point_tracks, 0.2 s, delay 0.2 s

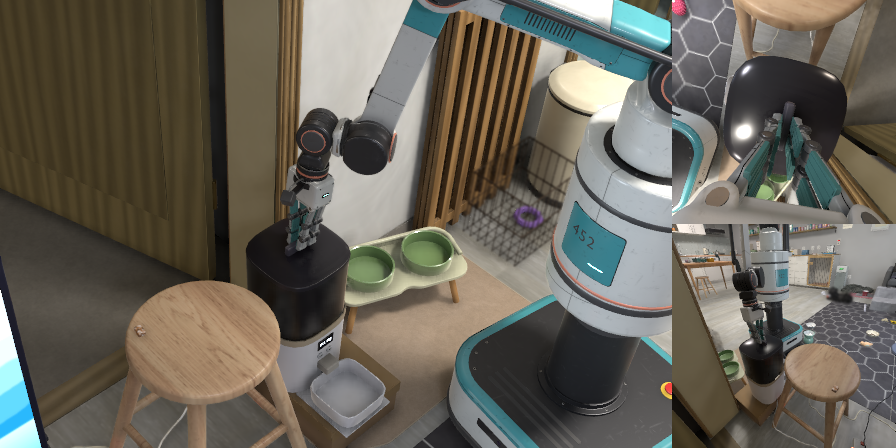R -69 23 1981, -14 78 61, -71 -51 49, 13. Camera 1851, 6 -73 -68
0: (308.5, 187.3, 1.908)
1: (306.9, 238.6, 1.973)
2: (295.7, 230.3, 1.989)

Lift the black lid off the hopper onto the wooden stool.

0: (308.6, 185.2, 1.906)
1: (304.8, 235.0, 1.973)
2: (298.1, 230.0, 1.983)
